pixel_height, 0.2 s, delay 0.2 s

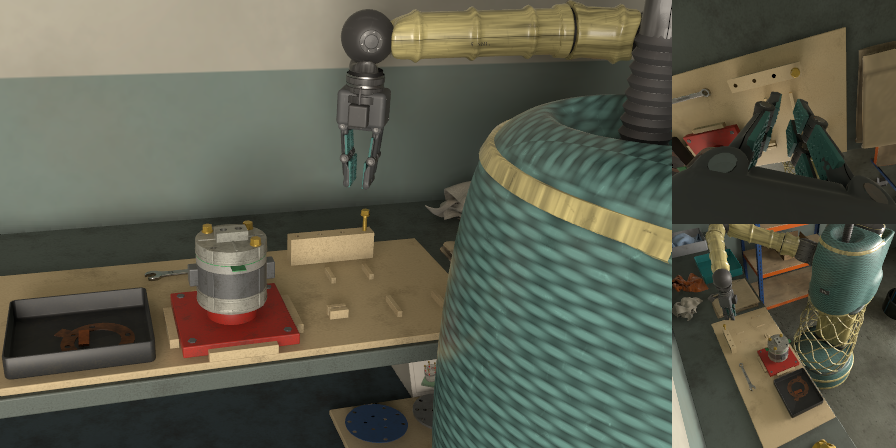R 55 456 1319, -2 100 -1, 97 1 -24, 19. Base. Camera 642, 1 38 92, 100 -3 0

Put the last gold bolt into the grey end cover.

R364197132501500499500 B500500500
